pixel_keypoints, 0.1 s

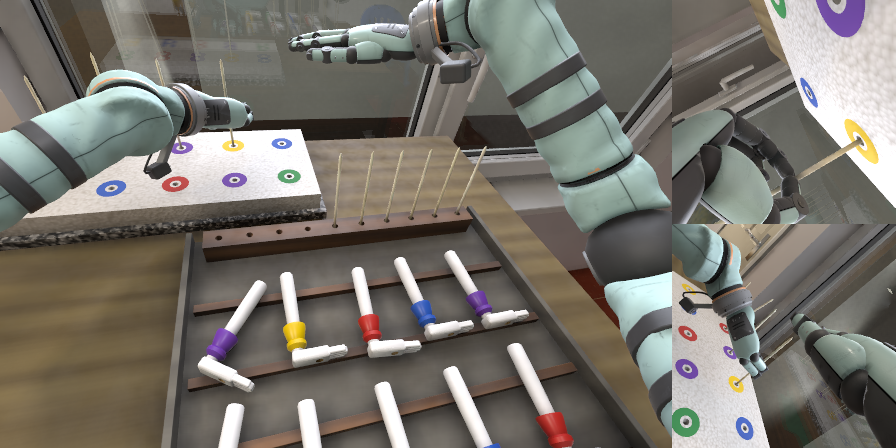R 7 -176 436, -44 53 73, -82 -57 -8, 25, tips 46 87 63, 22 121 81, 3 129 86. L -180 -188 545, -24 -38 89, -97 10 -22, 0, tips 15 -31 91, 16 -43 92, 5 -37 57. Base. Head -14 23. Camera 376, 9 -70 -70

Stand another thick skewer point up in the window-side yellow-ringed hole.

R553171500516319500491292500t501500500i500500501m500500501 L390344497387334497402333499t500502500i500499500m500500500 B500500500 E501500
